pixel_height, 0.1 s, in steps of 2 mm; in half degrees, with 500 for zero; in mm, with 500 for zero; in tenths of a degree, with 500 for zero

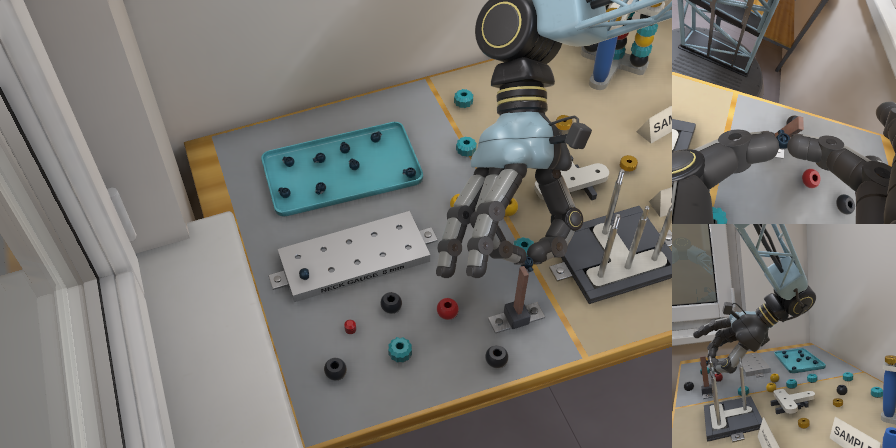R 164 840 596, -3 58 -82, -86 -42 -27, 7, tips 0 -17 159, 30 95 176, 0 13 161, -30 95 176. Base. Camera 1715, -6 78 62, 100 8 0

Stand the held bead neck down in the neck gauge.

R527260437501495515493t500511494i500501500m500485492r500500500 B500500500
